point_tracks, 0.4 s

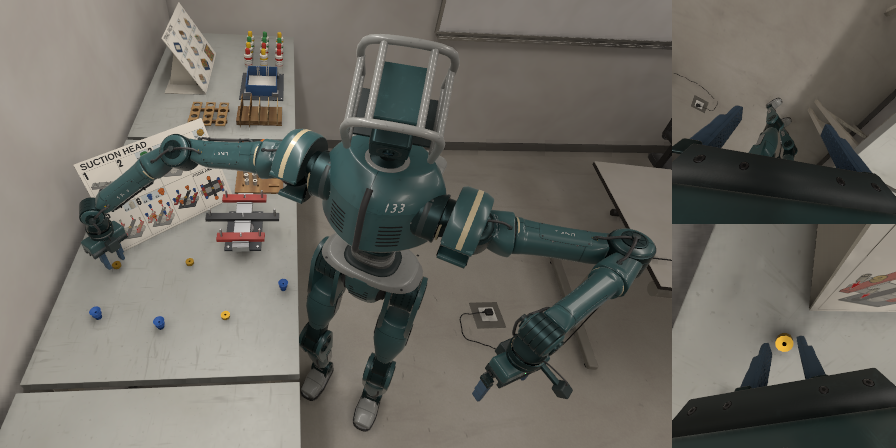R -679 112 1334, -7 70 71, 55 -57 61, 36. L 352 342 930, -7 69 72, -91 24 -33, 110. Base. Camera 1970, 7 -69 -72
0: (101.2, 232.8, 1.249)
1: (105.4, 265.3, 1.317)
2: (121.2, 254.0, 1.351)
10: (521.2, 356.5, 0.844)
11: (475.2, 394.4, 0.909)
12: (523.1, 372.2, 0.952)
base: (0.000, 0.000, 0.000)

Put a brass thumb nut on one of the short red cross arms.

0: (103.5, 236.1, 1.262)
1: (110.3, 266.0, 1.336)
2: (119.8, 259.2, 1.357)
